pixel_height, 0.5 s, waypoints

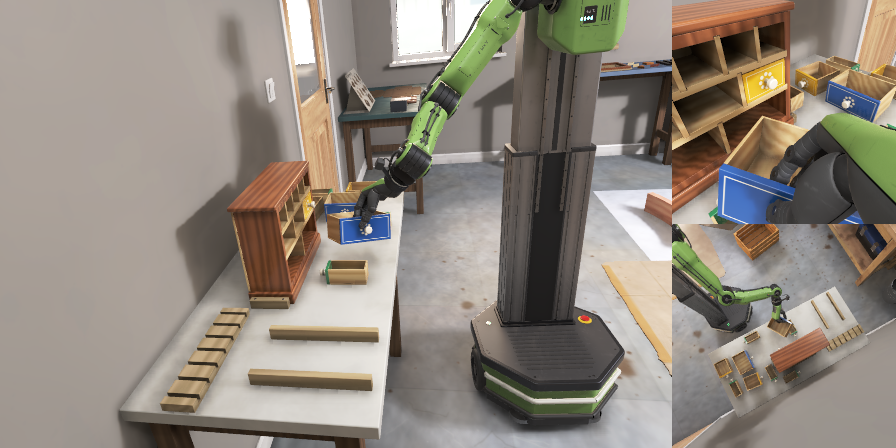R 11 506 1076, -47 84 -27, -34 11 93, 2, tips 17 36 124, 26 53 125, 4 53 125, -13 53 122. Base. Camera 663, -5 42 91, 99 11 0

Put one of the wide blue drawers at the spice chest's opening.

R359222134510433505498t500533484i493483492m500493496r501495497 B500500500
